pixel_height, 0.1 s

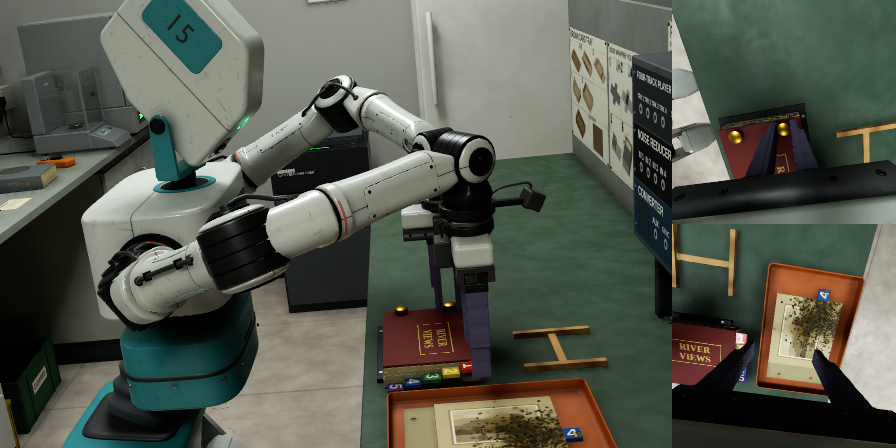R 130 506 1037, 0 100 0, -5 0 -100, 96. L 126 556 1324, 0 100 0, 100 0 -9, 21. Camera 608, -3 29 96, 99 11 0

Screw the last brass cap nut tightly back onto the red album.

R476348102 L448301052500559500479
